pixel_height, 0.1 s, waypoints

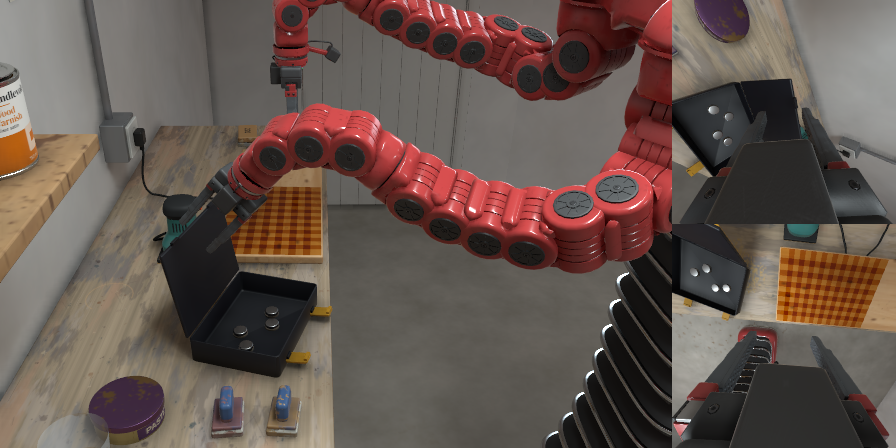R -84 482 1240, 0 100 0, -3 0 100, 80. L -221 540 921, -61 76 22, -69 -65 31, 52. Camera 793, 0 49 87, 100 -1 0

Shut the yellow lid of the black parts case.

R292128311 L194232244507486507500
